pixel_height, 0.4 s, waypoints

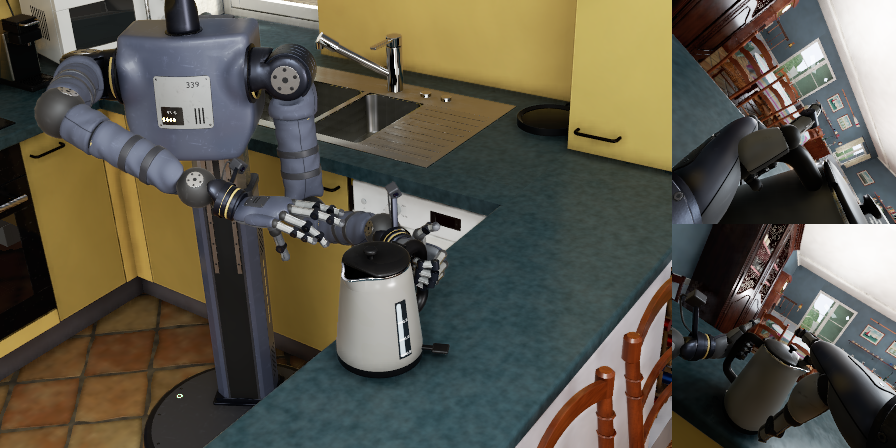R -100 843 1486, 56 82 -12, 74 -55 -38, 96, tips 15 -12 123, 28 143 98, 4 150 106, -13 107 122, -28 104 102. L 100 894 1446, -23 -9 -97, -97 -8 24, 0, tips 95 -63 79, 20 -34 74, 7 -34 70, -9 -31 66, -10 -22 77. Camera 1040, -3 48 88, 100 6 0

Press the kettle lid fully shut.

R291212260500500500500t500500500i499501500m500504496 L423257180494501507500t500500500i500500500m500500498r499499498l501500499
